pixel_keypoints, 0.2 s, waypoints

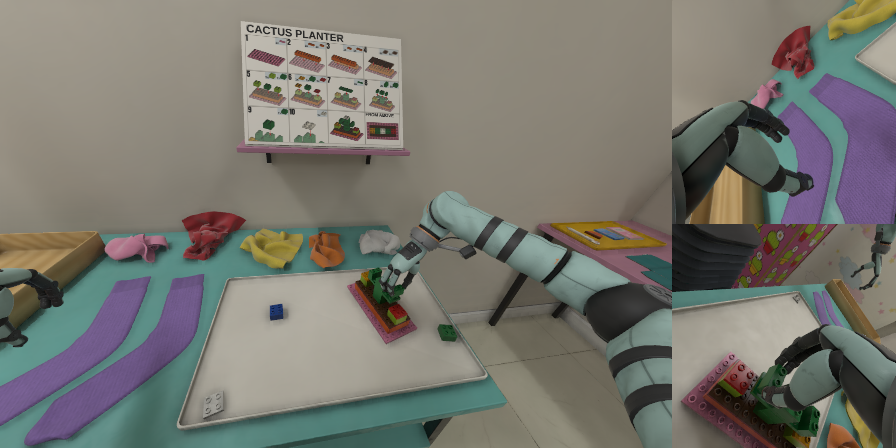R 143 149 521, -6 86 50, -90 17 -40, 27, tips 12 19 104, 17 58 105, 3 59 105. L -443 140 332, -6 86 51, 32 50 -80, 53, tips 13 -6 104, 18 -72 106, 3 -72 105. Base. Head -15 18. Camera 502, 6 -86 -51

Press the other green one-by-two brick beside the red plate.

R572531501565591495554596507t501516496i500490497m500494498 L144544499181675494220609505t500499500i500499500m500500500 B500500500 E500500
